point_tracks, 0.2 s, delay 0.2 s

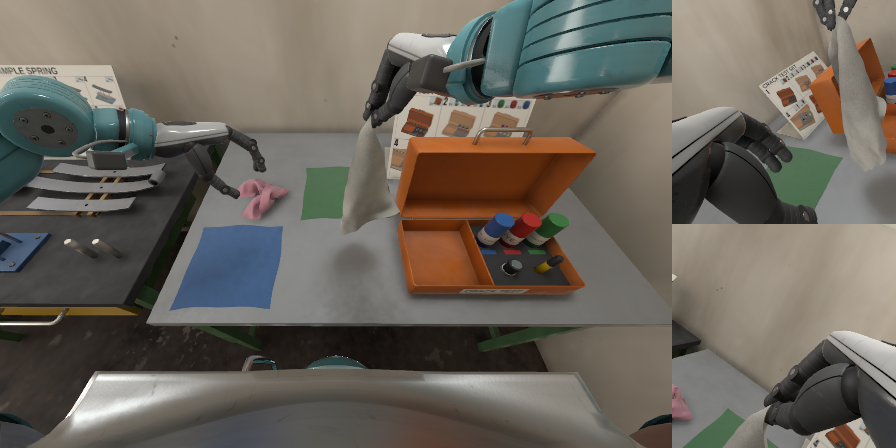R 56 -161 329, -36 29 89, -16 -96 25, 0, tips 14 40 125, 22 49 125, 4 49 125. L -163 -83 405, 41 57 71, -57 77 -29, 50, tips 15 -14 125, 21 -80 125, 4 -79 125. Base. Head 0 54. Camera 1399, 0 -58 -81
0: (434.5, 26.4, 0.223)
1: (374.2, 119.3, 0.327)
2: (371.5, 108.0, 0.332)
3: (0.014, 0.040, 0.125)
4: (0.022, 0.049, 0.125)
5: (0.004, 0.049, 0.125)
10: (186.0, 117.1, 0.319)
11: (231.2, 191.4, 0.394)
12: (257.7, 163.8, 0.415)
13: (0.015, -0.014, 0.125)
14: (0.021, -0.080, 0.125)
15: (0.004, -0.079, 0.125)
base: (0.000, 0.000, 0.000)
head: (0.001, 0.948)

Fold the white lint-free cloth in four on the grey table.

0: (434.0, 15.8, 0.216)
1: (375.0, 113.8, 0.322)
2: (372.3, 102.2, 0.327)
3: (0.018, 0.063, 0.115)
4: (0.019, 0.034, 0.118)
5: (0.004, 0.044, 0.122)
10: (181.9, 133.8, 0.346)
11: (233.1, 200.8, 0.403)
12: (255.7, 172.3, 0.428)
13: (0.015, -0.015, 0.125)
14: (0.022, -0.079, 0.125)
